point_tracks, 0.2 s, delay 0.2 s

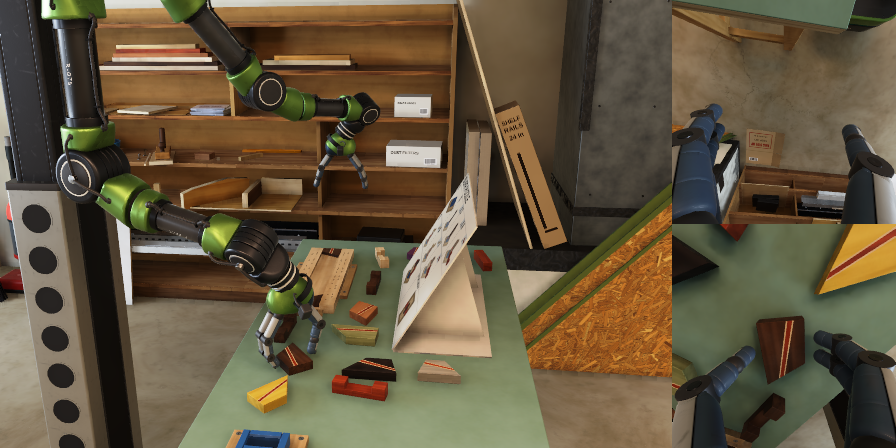R -82 241 1275, 1 95 30, -87 16 -47, 64, tips 0 -41 146, 12 40 147, -12 41 147. L 15 -125 2049, 1 95 31, -99 -2 11, 126, tips 0 75 145, 12 -74 147, -12 -74 147. Base. Camera 650, -1 -95 -31
0: (289.3, 292.1, 1.238)
1: (311.1, 345.2, 1.295)
2: (271.1, 356.4, 1.255)
3: (0.000, -0.041, 0.146)
4: (0.012, 0.040, 0.147)
5: (-0.012, 0.041, 0.147)
10: (339.6, 142.6, 2.012)
11: (316.2, 181.3, 2.057)
12: (364.0, 182.1, 2.041)
13: (0.000, 0.075, 0.145)
14: (0.012, -0.074, 0.147)
15: (-0.012, -0.074, 0.147)
base: (0.000, 0.000, 0.000)

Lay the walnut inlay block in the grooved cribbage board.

0: (289.4, 295.2, 1.241)
1: (308.0, 348.9, 1.294)
2: (274.7, 358.4, 1.260)
3: (0.000, -0.033, 0.146)
4: (0.012, 0.033, 0.147)
5: (-0.012, 0.033, 0.147)
10: (339.6, 142.7, 2.012)
11: (316.2, 181.4, 2.057)
12: (364.1, 182.1, 2.041)
